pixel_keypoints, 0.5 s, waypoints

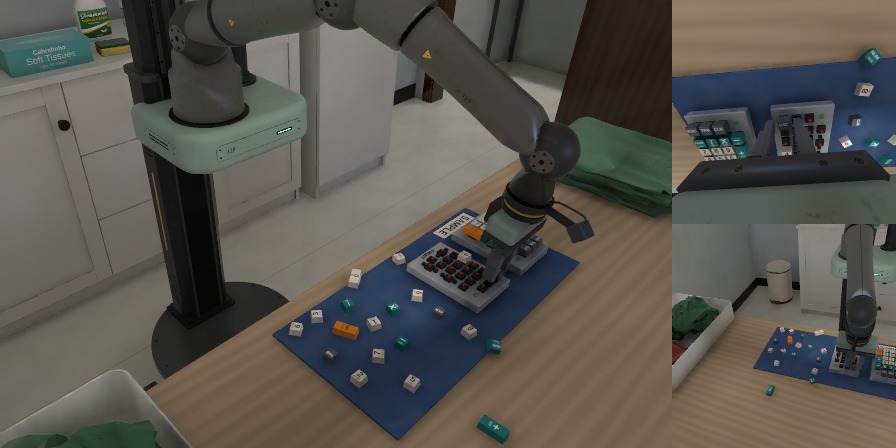R 258 71 873, -13 75 64, -70 39 -59, 26. Base. Camera 596, 2 -82 -57

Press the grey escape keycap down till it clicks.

R680468501666552494653569498 B500500500
